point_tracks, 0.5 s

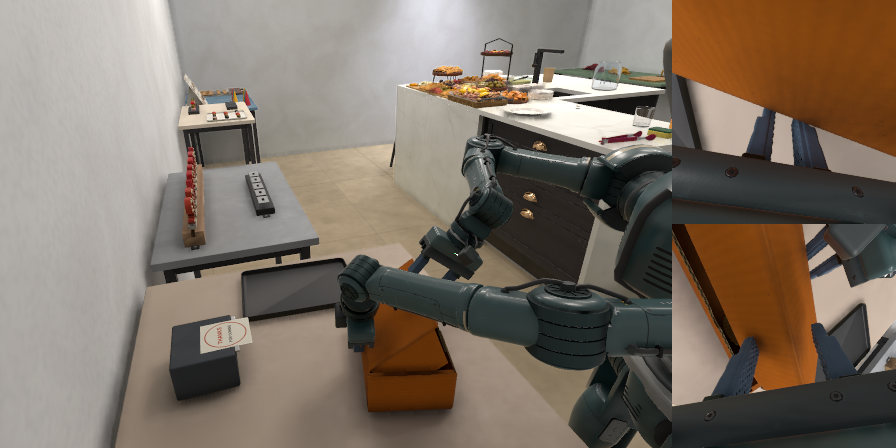R 169 128 842, -54 76 36, -84 -49 -25, 56. L 45 233 838, 2 69 72, 2 72 -69, 18. Base. Camera 657, -3 -90 -44
0: (458.0, 242.5, 0.798)
1: (433.7, 294.8, 0.851)
2: (404.1, 278.0, 0.832)
10: (358.9, 306.7, 0.751)
11: (358.0, 348.4, 0.825)
12: (356.9, 330.9, 0.851)
base: (0.000, 0.000, 0.000)

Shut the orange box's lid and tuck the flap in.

0: (456.7, 245.3, 0.801)
1: (432.6, 297.3, 0.854)
2: (403.2, 280.7, 0.835)
10: (359.3, 306.7, 0.753)
11: (358.6, 348.3, 0.826)
12: (357.4, 330.8, 0.853)
